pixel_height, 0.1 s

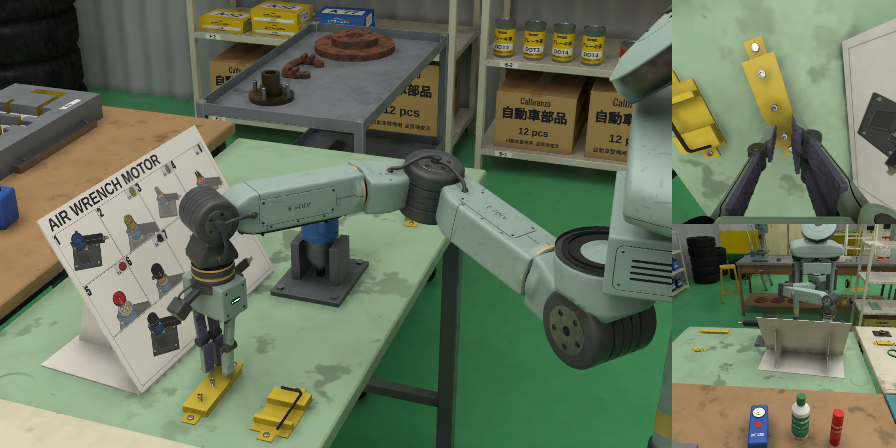R -189 870 1278, 0 100 0, -78 0 63, 19. Base. Camera 905, -1 45 89, 100 1 0

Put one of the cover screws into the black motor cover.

R220360036501500500488
